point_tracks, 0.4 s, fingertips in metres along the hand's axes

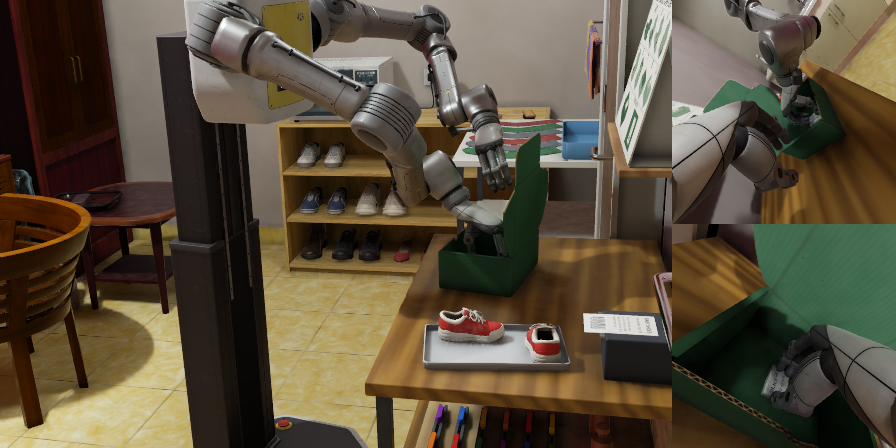R 333 88 1830, 5 97 24, 88 7 -46, 30, tips 14 25 134, 25 72 135, 7 72 135, -11 67 131. L 382 -94 1969, 34 94 1, 25 -10 96, 40, tips 14 -22 134, 25 -79 135, 6 -78 135, -12 -79 131. Base. Camera 673, -5 -95 -30
0: (486.3, 209.8, 1.801)
1: (475.7, 262.1, 1.841)
2: (498.0, 264.2, 1.818)
3 thumb: (0.014, 0.025, 0.134)
4 index: (0.025, 0.072, 0.135)
5 middle: (0.007, 0.072, 0.135)
6 ring: (-0.011, 0.067, 0.131)
10: (480.0, 135.4, 1.968)
11: (497.9, 182.7, 1.998)
12: (496.3, 184.0, 1.940)
13 thumb: (0.014, -0.022, 0.134)
14 index: (0.025, -0.079, 0.135)
15 middle: (0.006, -0.078, 0.135)
16 ring: (-0.012, -0.079, 0.131)
base: (0.000, 0.000, 0.000)

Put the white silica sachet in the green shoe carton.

0: (486.0, 212.6, 1.802)
1: (471.1, 264.4, 1.847)
2: (502.2, 267.3, 1.815)
3 thumb: (0.013, 0.018, 0.134)
4 index: (0.025, 0.084, 0.136)
5 middle: (0.007, 0.085, 0.135)
6 ring: (-0.011, 0.081, 0.131)
10: (479.9, 135.5, 1.968)
11: (497.8, 182.8, 1.998)
12: (496.1, 184.1, 1.940)
14 index: (0.024, -0.079, 0.135)
15 middle: (0.006, -0.078, 0.136)
